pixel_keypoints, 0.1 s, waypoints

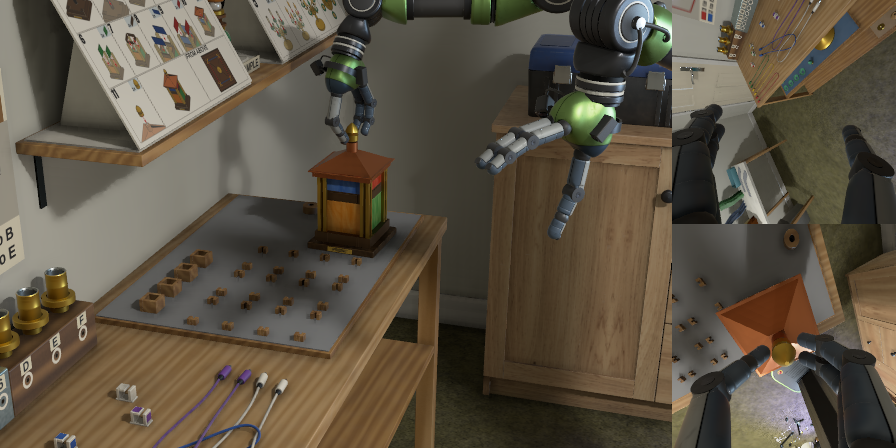R 30 -174 1935, 11 87 49, 63 -44 64, 30, tips 0 -24 145, 12 23 146, -12 23 147. L 232 -35 1262, -63 78 -2, 64 54 55, 126, tips 0 75 145, 12 -74 147, -12 -74 147. Base. Camera 790, 0 -93 -37

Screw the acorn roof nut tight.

R516271498517370496513351503t500500500i500501500m500500500 L748343500718503500654405500 B500501500
